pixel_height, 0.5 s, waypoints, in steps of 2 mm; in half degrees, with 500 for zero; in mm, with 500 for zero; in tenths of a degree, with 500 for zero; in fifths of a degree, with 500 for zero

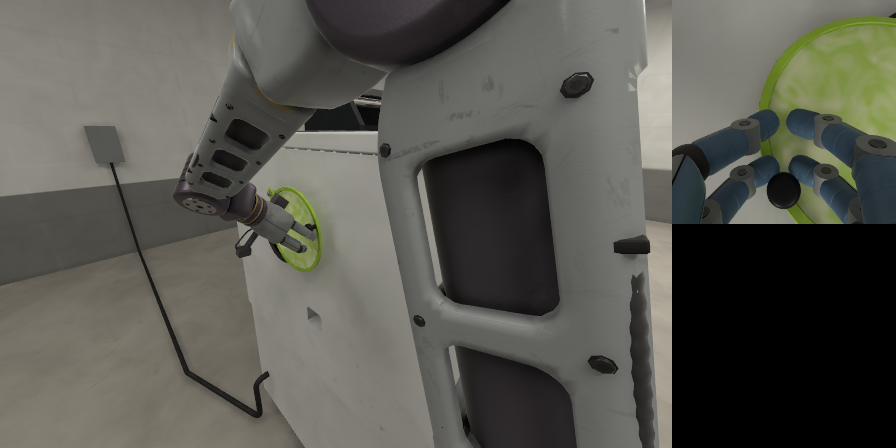R -78 235 524, 49 64 60, -68 -15 71, 4, tips 18 -10 147, 18 10 146, -18 11 146, -18 -11 147. Base. Head -27 21. Camera 1522, 0 35 94, 100 0 0

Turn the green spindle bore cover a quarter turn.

R301199692481501481501t500500499i500500500m500499500r500502500 B500500500 E501500
